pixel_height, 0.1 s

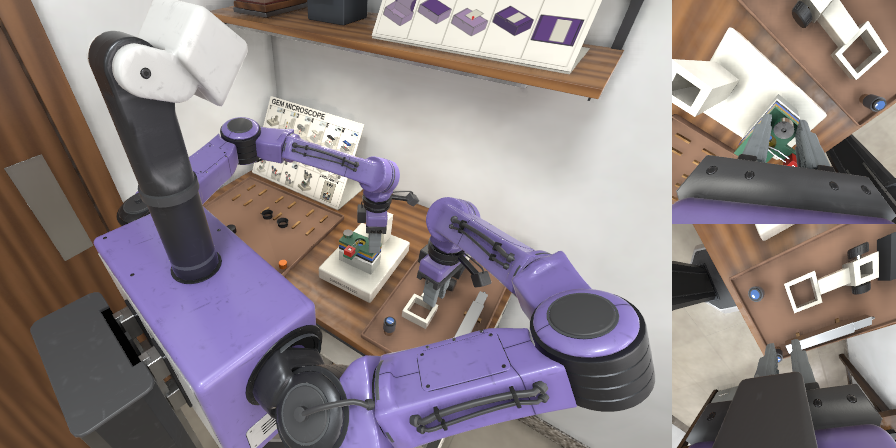R 209 640 525, 0 100 0, 72 0 70, 22. L 97 674 728, 1 100 1, -5 1 -100, 35. Base. Camera 812, 0 64 77, 100 0 0

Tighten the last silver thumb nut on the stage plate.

R433294172 L373242138499429500500 B500500500
